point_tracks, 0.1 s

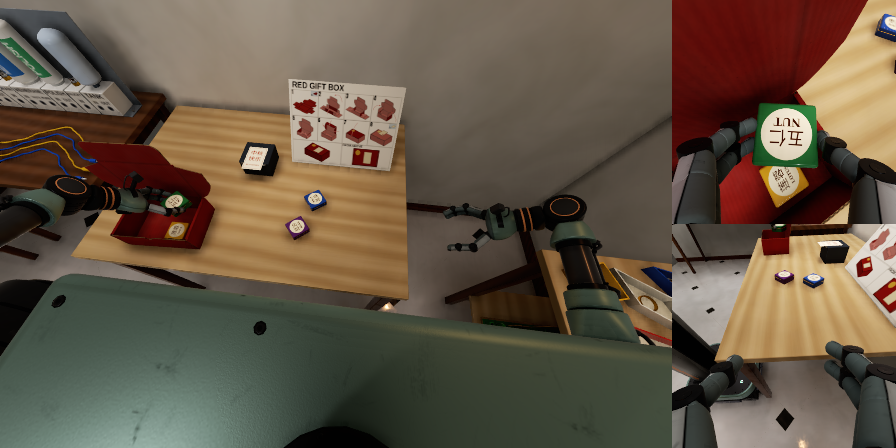R 336 17 652, -80 17 58, 13 -88 45, 90, tips 0 -54 146, 12 53 147, -12 53 147. L -529 -67 724, 34 -1 94, 79 54 -28, 61, tips 0 41 145, 12 -36 147, -12 -36 146. Base. Camera 738, 0 -46 -89
0: (501.0, 221.8, 0.583)
1: (452.3, 246.6, 0.627)
2: (448.7, 212.6, 0.676)
3: (0.000, -0.054, 0.146)
4: (0.012, 0.053, 0.147)
5: (-0.012, 0.053, 0.147)
10: (125.8, 199.0, 0.611)
11: (178.6, 208.7, 0.712)
12: (163.9, 195.9, 0.735)
13: (0.000, 0.041, 0.145)
14: (0.012, -0.036, 0.147)
15: (-0.012, -0.036, 0.146)
base: (0.000, 0.000, 0.000)

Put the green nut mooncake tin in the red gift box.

0: (501.1, 221.8, 0.583)
1: (452.4, 246.6, 0.627)
2: (448.7, 212.6, 0.676)
3: (0.000, -0.054, 0.145)
10: (111.4, 199.4, 0.611)
11: (163.0, 203.2, 0.722)
12: (146.8, 197.1, 0.733)
13: (0.000, 0.025, 0.143)
14: (0.012, -0.023, 0.145)
15: (-0.012, -0.023, 0.144)
